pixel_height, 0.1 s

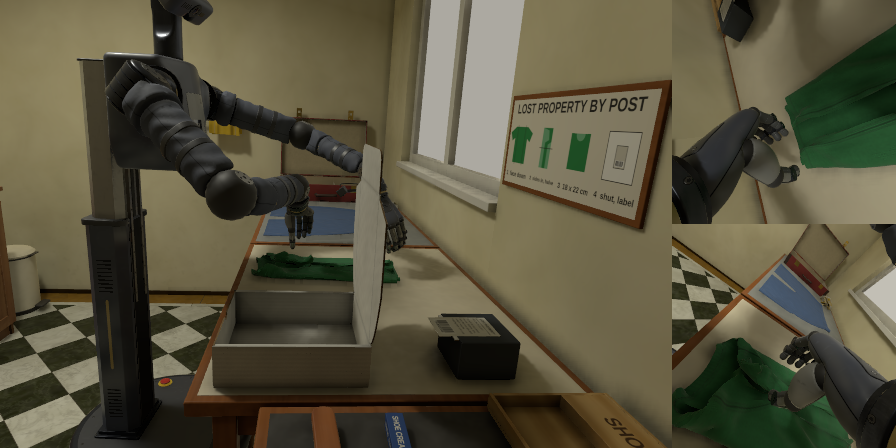R -108 348 1242, 1 98 17, 1 -17 98, 52, tips 15 13 124, 21 80 125, 4 80 125, -13 81 122, -28 82 110. L 168 355 1272, 20 91 36, -34 -29 90, 50, tips 15 -14 124, 21 -79 125, 4 -79 126, -12 -79 122, -28 -81 109. Base. Camera 442, 1 23 97, 100 -5 0

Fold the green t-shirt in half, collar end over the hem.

R292239095500510501499t500500500i500500500m500500500r500500500l500500500 L381239093494493501499t501499500i500500500m500500500r500500500l500500500 B500500500
